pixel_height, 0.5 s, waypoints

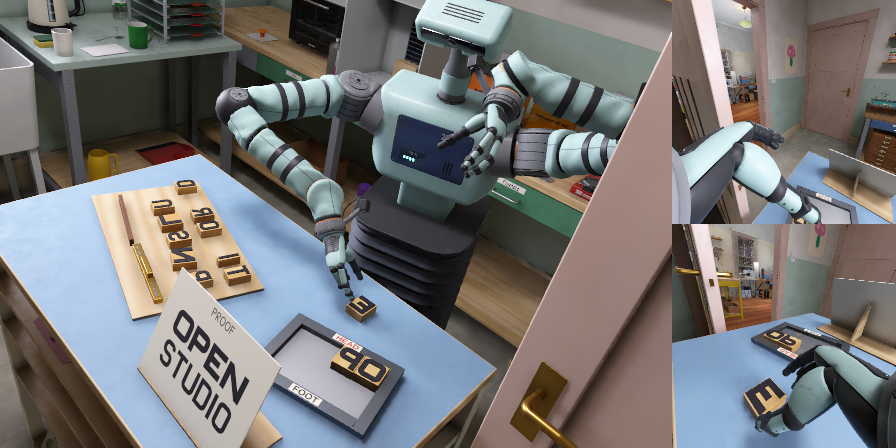R 150 713 864, 60 78 -17, -28 1 -96, 39, tips 12 4 105, 12 75 105, 6 37 62. L 252 358 793, -69 69 -22, -22 10 97, 81, tips 13 10 103, 18 -89 104, 3 -89 105. Base. Camera 771, 8 55 83, 99 -15 0

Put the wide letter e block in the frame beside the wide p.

R350283052485559476501t500500500i500500500m500500500 L454155412500500500500 B500500500
